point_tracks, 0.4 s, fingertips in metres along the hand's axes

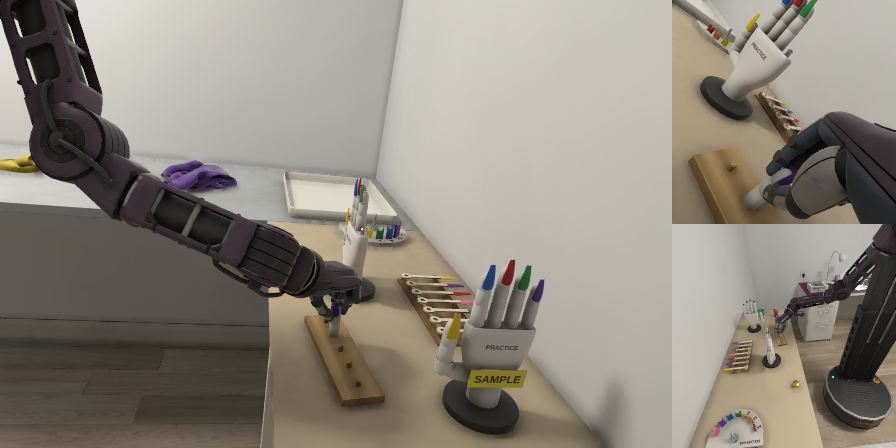R -2 132 744, 13 82 56, 68 -48 55, 7, tips 13 28 104, 20 46 105, 6 50 105, -8 34 53, -18 33 48. Base. Camera 424, 12 -94 -33
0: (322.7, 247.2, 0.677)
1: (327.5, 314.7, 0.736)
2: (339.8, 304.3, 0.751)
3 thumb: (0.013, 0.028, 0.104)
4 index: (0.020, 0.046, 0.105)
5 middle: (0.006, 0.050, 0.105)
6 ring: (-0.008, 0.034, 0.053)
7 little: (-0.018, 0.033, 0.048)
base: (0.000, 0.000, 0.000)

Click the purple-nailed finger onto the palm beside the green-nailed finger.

0: (323.2, 238.9, 0.673)
1: (329.8, 306.0, 0.734)
2: (338.7, 298.5, 0.745)
3 thumb: (0.014, 0.037, 0.102)
4 index: (0.019, 0.043, 0.104)
5 middle: (0.005, 0.046, 0.104)
6 ring: (-0.008, 0.034, 0.050)
7 little: (-0.017, 0.033, 0.045)
